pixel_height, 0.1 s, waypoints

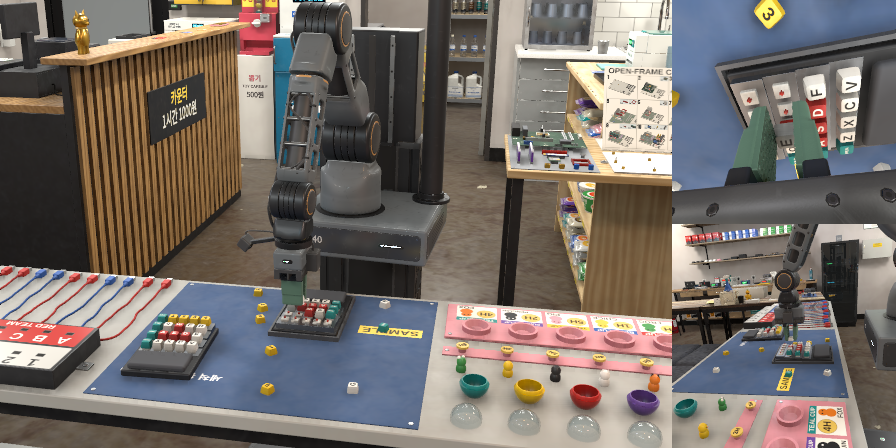R -76 589 1347, 0 100 0, 19 0 98, 17. Base. Camera 651, 0 31 95, 100 0 0

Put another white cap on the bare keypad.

R293305040500498500496 B500500500
